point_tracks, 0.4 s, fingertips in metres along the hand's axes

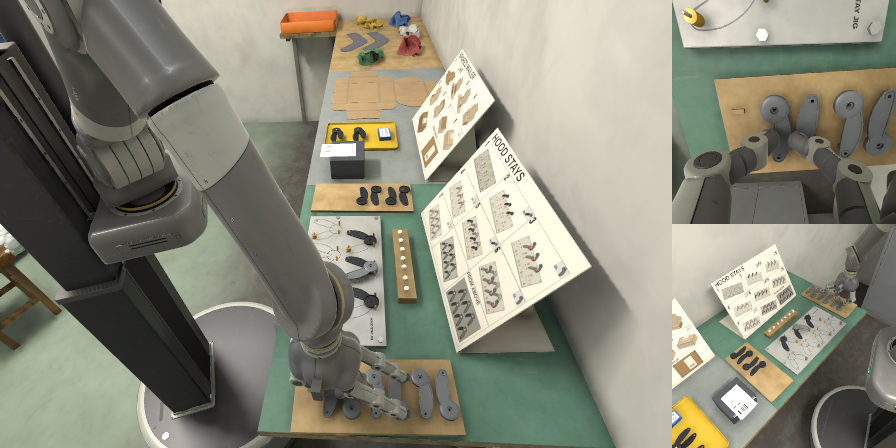R -7 296 631, 8 73 68, 99 4 -16, 8, tips 0 -17 176, 30 125 157, 0 15 178, -30 125 156. Base. Camera 1485, -6 -73 -68
0: (324.2, 356.7, 0.549)
1: (323.2, 387.1, 0.633)
2: (338.7, 388.9, 0.628)
3 thumb: (0.000, -0.017, 0.176)
4 index: (0.030, 0.125, 0.157)
5 middle: (0.000, 0.015, 0.178)
6 ring: (-0.030, 0.125, 0.156)
base: (0.000, 0.000, 0.000)

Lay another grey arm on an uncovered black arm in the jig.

0: (324.3, 356.7, 0.549)
1: (325.5, 387.3, 0.632)
2: (336.5, 388.6, 0.629)
3 thumb: (0.000, -0.009, 0.176)
5 middle: (0.000, 0.007, 0.178)
